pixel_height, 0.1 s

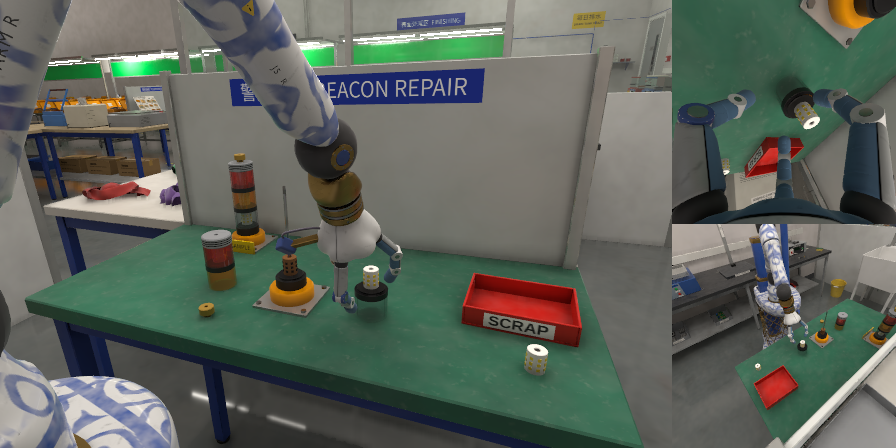R 28 303 579, 17 91 37, 37 -41 83, 74, tips 0 -45 146, 39 23 147, -39 23 147. Base. Camera 389, -1 33 94, 100 3 0

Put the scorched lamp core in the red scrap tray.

R357276099500500500499t500500500i500500500m500500500 B500500500
